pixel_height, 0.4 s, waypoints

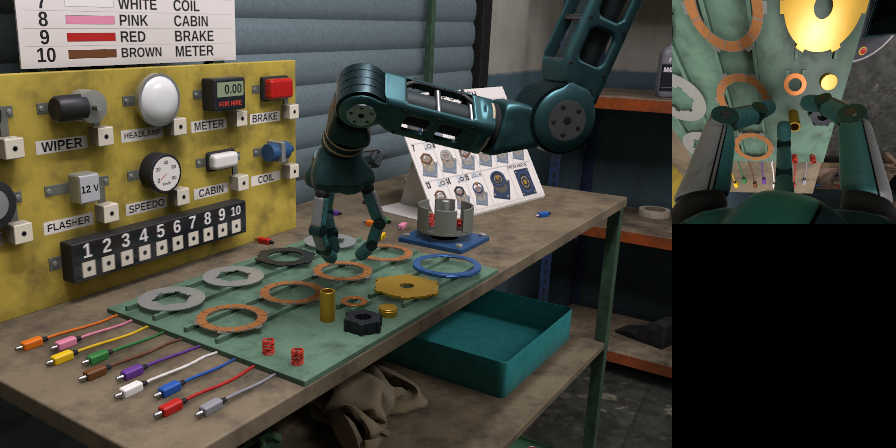R 8 317 1029, 1 100 4, 39 3 -92, 31, tips 0 -20 153, 27 16 152, -17 10 153. Base. Camera 414, 0 26 97, 100 -1 0

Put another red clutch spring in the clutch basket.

R289284080502448504501i500500500m500500500
